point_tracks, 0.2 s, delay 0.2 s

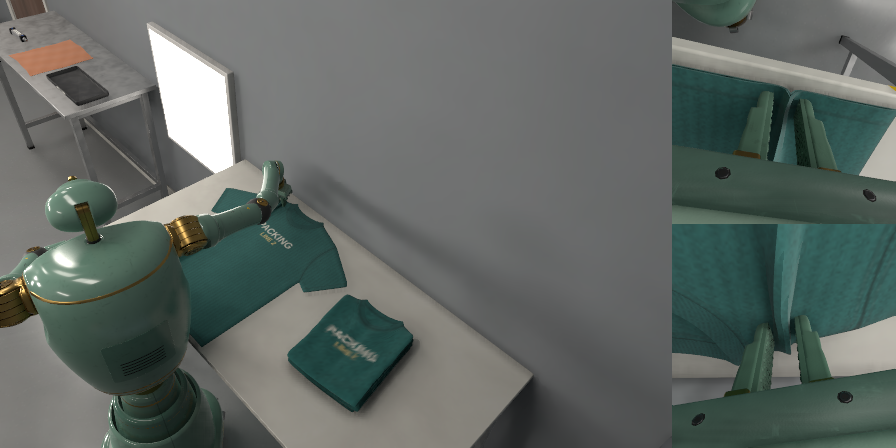R -231 -91 2251, 6 56 83, -88 -36 32, 20. L -681 189 1919, -5 72 69, -69 -52 50, 20. Base. Camera 1496, 5 -73 -68
0: (275.6, 183.6, 2.152)
1: (284.1, 203.0, 2.245)
2: (276.0, 199.7, 2.257)
10: (137.9, 252.8, 1.836)
11: (141.7, 272.6, 1.929)
12: (147.5, 279.0, 1.909)
base: (0.000, 0.000, 0.000)

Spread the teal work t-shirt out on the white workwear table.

0: (275.6, 184.2, 2.155)
1: (283.2, 203.2, 2.249)
2: (276.9, 200.6, 2.259)
10: (138.2, 253.1, 1.840)
11: (142.5, 273.6, 1.930)
12: (147.0, 278.6, 1.915)
